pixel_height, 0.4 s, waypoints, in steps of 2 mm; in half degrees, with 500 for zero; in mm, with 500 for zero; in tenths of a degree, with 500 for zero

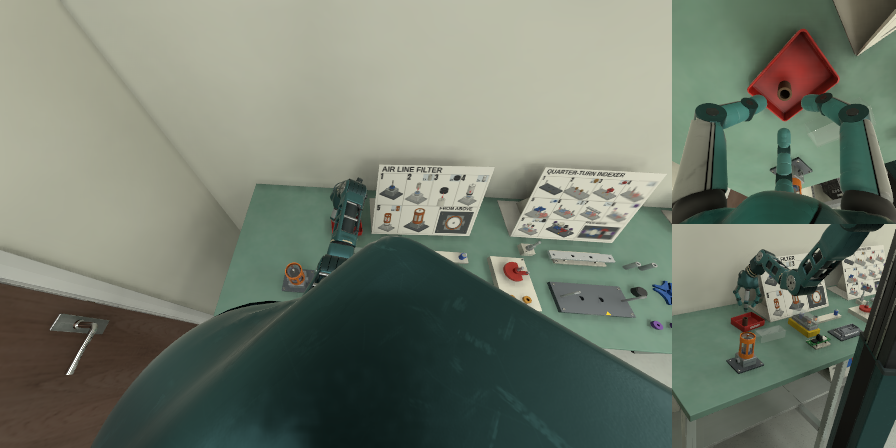R 28 763 486, 0 100 1, 34 1 -94, 48, tips 0 -32 152, 28 16 152, -28 16 152. Base. Camera 1718, 0 87 50, 100 0 0

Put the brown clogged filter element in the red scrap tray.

R342208513499502500502t500499500i501501500m499501500 B500500500
